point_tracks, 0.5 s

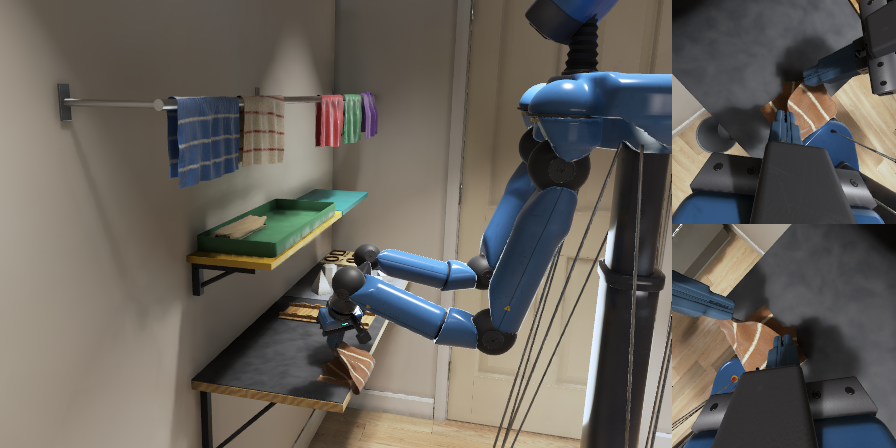R -3 290 1556, -39 90 -18, -64 -13 76, 2. L -6 288 1462, -16 71 69, 91 -17 38, 2. Base. Camera 1468, 2 -98 -22
0: (351.9, 291.9, 1.578)
1: (336.7, 335.7, 1.548)
2: (331.3, 333.4, 1.565)
10: (340.3, 311.1, 1.379)
11: (336.4, 339.8, 1.466)
12: (328.2, 342.1, 1.458)
base: (0.000, 0.000, 0.000)

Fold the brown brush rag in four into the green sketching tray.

0: (347.5, 299.7, 1.595)
1: (332.0, 342.9, 1.566)
2: (327.2, 340.8, 1.581)
10: (339.4, 314.8, 1.399)
11: (336.2, 342.7, 1.486)
12: (326.9, 345.3, 1.477)
